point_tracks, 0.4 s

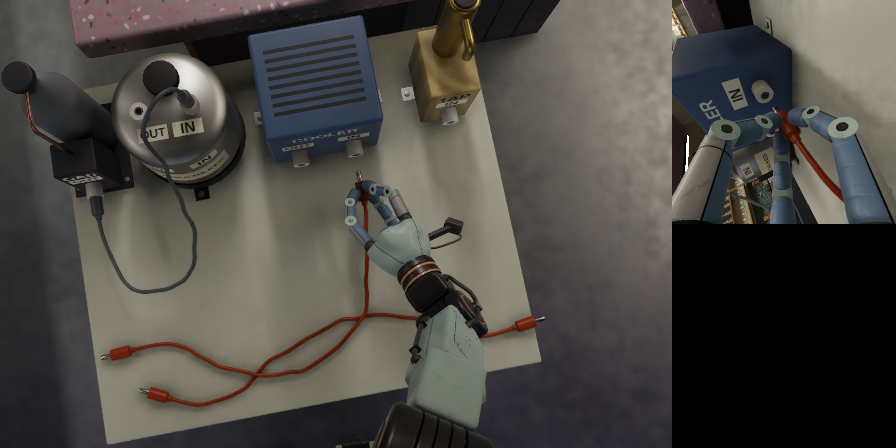R 46 -47 1051, -44 -74 51, -42 67 61, 12, tips 0 -12 146, 15 5 146, -14 5 146. Base. Camera 1096, 0 -12 -99
0: (402.9, 251.5, 0.990)
1: (369.3, 185.5, 1.041)
2: (360.1, 200.0, 1.061)
3: (0.000, -0.012, 0.146)
4: (0.015, 0.005, 0.146)
5: (-0.014, 0.005, 0.146)
base: (0.000, 0.000, 0.000)

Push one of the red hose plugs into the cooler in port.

0: (401.9, 230.3, 0.986)
1: (364.4, 170.5, 1.045)
2: (359.1, 180.2, 1.056)
3: (0.000, -0.004, 0.142)
4: (-0.001, 0.000, 0.138)
5: (0.003, -0.001, 0.137)
